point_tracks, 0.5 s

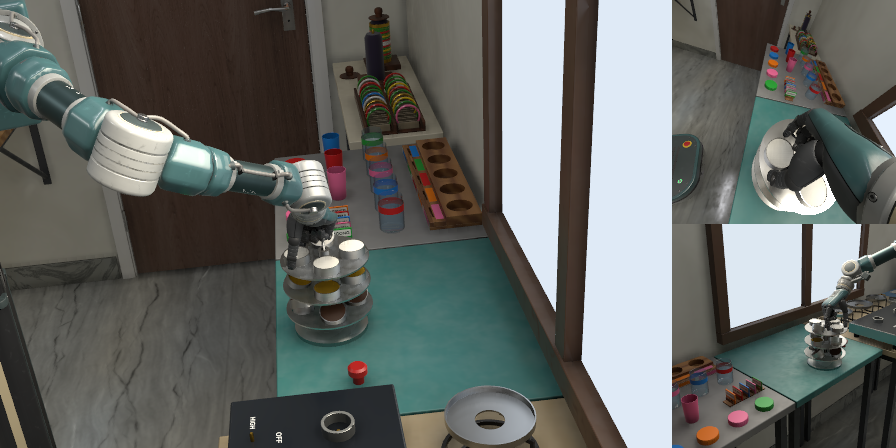R -70 50 1617, -18 83 53, 25 -48 84, 39, tips 15 10 124, 15 83 125, 6 44 73, -10 41 64, -22 39 58. Base. Camera 1745, -9 -89 -46
0: (307.2, 194.5, 1.554)
1: (292.0, 258.6, 1.592)
2: (301.3, 242.2, 1.642)
3: (0.015, 0.010, 0.124)
4: (0.015, 0.083, 0.125)
5: (0.006, 0.044, 0.073)
6: (-0.010, 0.041, 0.064)
7: (-0.022, 0.039, 0.058)
base: (0.000, 0.000, 0.000)

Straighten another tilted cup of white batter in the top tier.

0: (309.6, 183.2, 1.544)
1: (292.7, 247.3, 1.584)
2: (304.6, 231.9, 1.633)
4: (0.015, 0.084, 0.125)
5: (0.006, 0.044, 0.074)
6: (-0.010, 0.040, 0.066)
7: (-0.021, 0.039, 0.059)
